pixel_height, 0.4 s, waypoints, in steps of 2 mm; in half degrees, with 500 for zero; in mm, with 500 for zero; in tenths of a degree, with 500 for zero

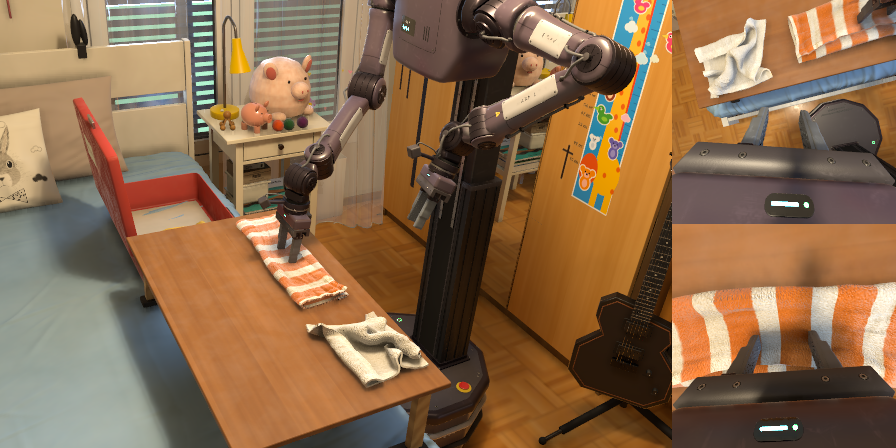R -66 965 1545, -13 99 -7, -46 0 89, 63. L 236 769 1402, -36 91 -20, -18 15 97, 40. Base. Camera 1751, 3 49 87, 100 -6 0

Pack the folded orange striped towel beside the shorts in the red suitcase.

R286252390500500500490 B500500500
